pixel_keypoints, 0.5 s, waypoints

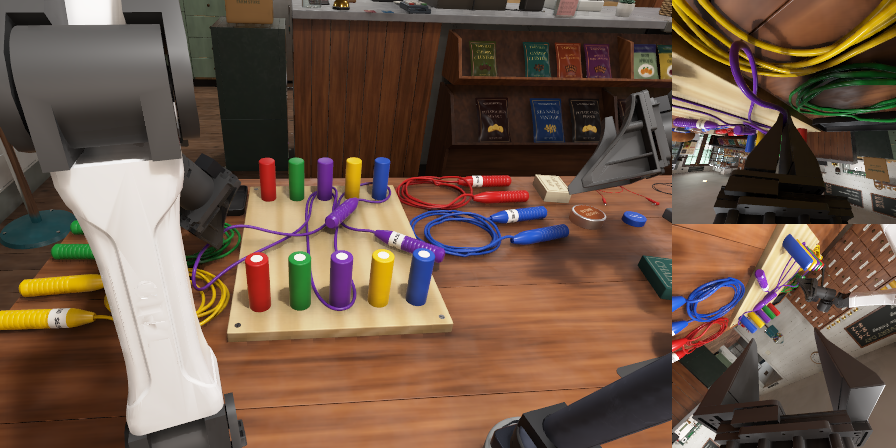R 339 -53 580, -94 19 28, -29 -4 -95, 75. L -188 29 661, 34 42 84, -76 -40 50, 3. Camera 416, 4 -84 -54

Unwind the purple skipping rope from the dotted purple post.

L326475500369518510389537489
